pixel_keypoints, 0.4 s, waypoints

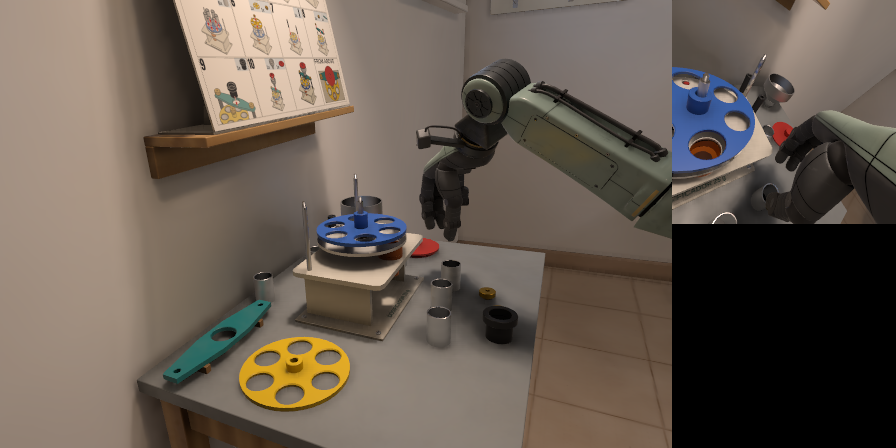R 190 2 780, 5 94 33, -14 -32 94, 41, tips 19 27 148, 31 87 150, 9 87 149, -14 49 80. Camera 397, -6 -94 -32

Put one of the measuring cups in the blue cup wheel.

R616450541620554538608534541t500500500i500500500m500500500r500500500
